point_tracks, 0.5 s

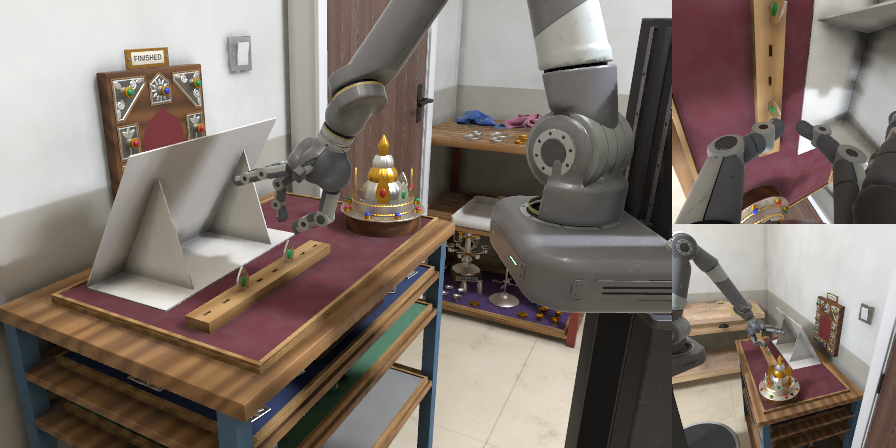R -77 -8 1108, -41 76 51, -77 -58 24, 14, tips 0 -11 175, 30 126 155, 0 26 178, -30 127 155. Base. Camera 486, 0 -94 -34
0: (319.2, 167.8, 1.047)
1: (301.0, 224.1, 1.104)
2: (287.4, 213.6, 1.112)
3: (0.000, -0.011, 0.175)
4: (0.030, 0.126, 0.155)
5: (0.000, 0.026, 0.178)
6: (-0.030, 0.127, 0.155)
base: (0.000, 0.000, 0.000)

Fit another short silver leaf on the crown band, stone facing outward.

0: (318.2, 179.3, 1.053)
1: (300.2, 234.5, 1.110)
2: (286.7, 224.0, 1.119)
3: (0.000, -0.012, 0.175)
5: (0.000, 0.026, 0.179)
